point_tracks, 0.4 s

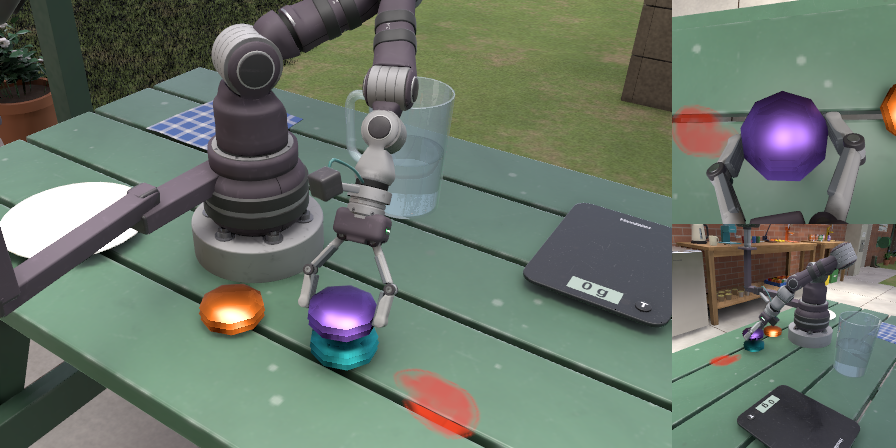R 7 88 721, -23 97 -3, -92 -21 32, 70. Camera 520, 0 -84 -54
0: (368.3, 195.4, 0.724)
1: (383.0, 318.5, 0.707)
2: (302.9, 297.2, 0.735)

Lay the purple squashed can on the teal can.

0: (366.6, 197.7, 0.727)
1: (376.0, 319.2, 0.711)
2: (305.4, 299.8, 0.737)
